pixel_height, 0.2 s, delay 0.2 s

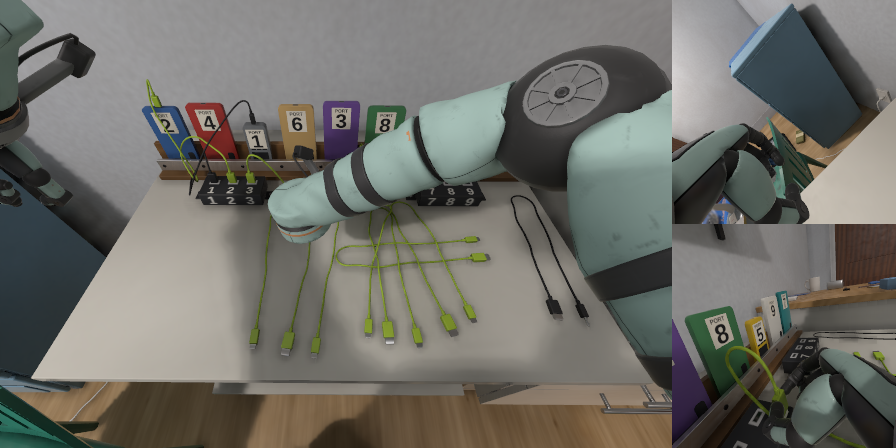R 52 369 408, 2 57 82, 100 -4 0, 6, tips 15 26 91, 15 50 92, 5 38 53. L -324 220 204, 1 100 0, 100 -1 0, 15, tips 14 -20 90, 14 -59 92, 5 -37 62. Base. Head 0 33. Camera 433, 0 77 63, 100 0 0

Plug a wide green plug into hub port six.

R361181064501500500494t501506498i501495497m500500500 L036205213t500500500i501499500m500500500 B500500500
